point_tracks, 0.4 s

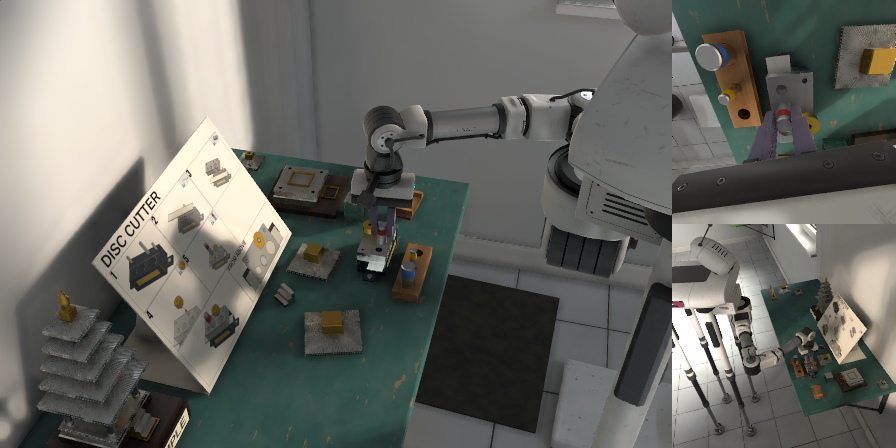R 88 9 1449, 2 76 65, -98 -10 15, 18. Base. Camera 1021, -3 -77 -64
0: (382.3, 177.0, 1.371)
1: (391.2, 228.5, 1.446)
2: (371.5, 226.6, 1.451)
base: (0.000, 0.000, 0.000)

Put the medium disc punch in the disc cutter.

0: (382.3, 177.1, 1.371)
1: (394.3, 228.8, 1.445)
2: (368.3, 226.3, 1.452)
